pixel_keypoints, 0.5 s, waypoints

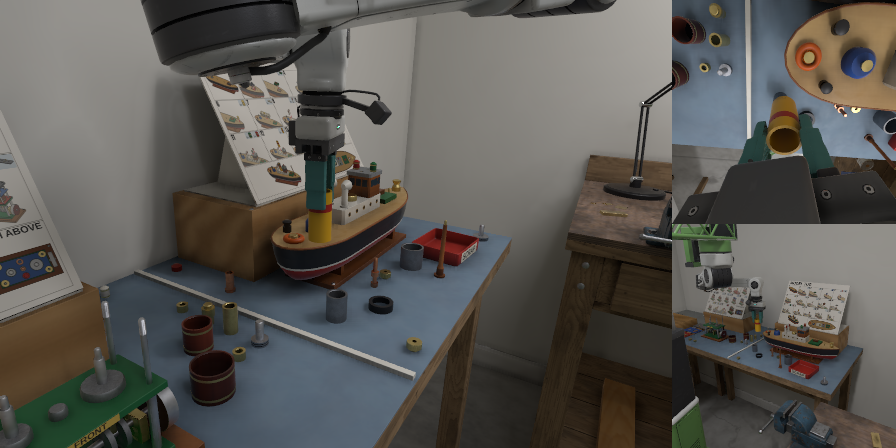R -24 -40 678, -3 95 32, 25 -30 92, 35. Base. Camera 376, 3 -95 -32

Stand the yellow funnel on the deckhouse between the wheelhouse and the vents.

R513256696508362696512357677
